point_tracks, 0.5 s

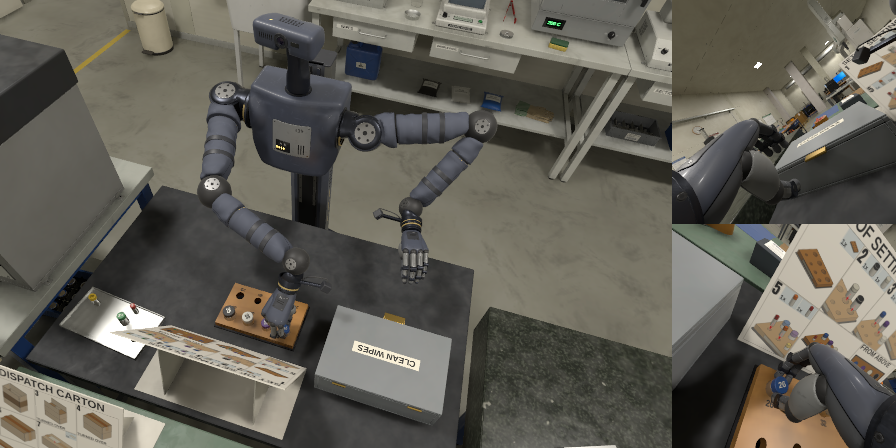R -149 300 1236, -5 64 77, -45 67 -59, 17, tips 16 29 124, 25 62 125, 7 61 125, -10 43 56, -22 42 51. L 200 152 1248, -9 99 8, 0 -8 100, 50, tips 15 -15 124, 21 -79 126, 4 -79 125, -12 -80 122, -27 -82 110. Base. Camera 2005, 6 -63 -77
0: (281.0, 307.1, 1.144)
1: (286.4, 322.4, 1.247)
2: (279.7, 332.9, 1.225)
3: (0.016, 0.029, 0.124)
4: (0.025, 0.062, 0.125)
5: (0.007, 0.061, 0.125)
6: (-0.010, 0.043, 0.056)
7: (-0.022, 0.042, 0.051)
10: (408.3, 234.5, 1.238)
11: (402.2, 273.2, 1.283)
12: (406.1, 278.1, 1.213)
13: (0.015, -0.015, 0.124)
14: (0.021, -0.079, 0.126)
15: (0.004, -0.079, 0.125)
16: (-0.012, -0.080, 0.122)
17: (-0.027, -0.082, 0.110)
base: (0.000, 0.000, 0.000)

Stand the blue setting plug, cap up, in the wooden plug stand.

0: (280.4, 306.6, 1.142)
1: (284.5, 324.0, 1.241)
2: (280.5, 330.3, 1.228)
3: (0.018, 0.059, 0.112)
4: (0.021, 0.045, 0.119)
5: (0.006, 0.047, 0.118)
6: (-0.011, 0.043, 0.056)
7: (-0.021, 0.041, 0.052)
10: (408.2, 234.5, 1.238)
11: (402.0, 273.3, 1.282)
12: (406.0, 278.2, 1.213)
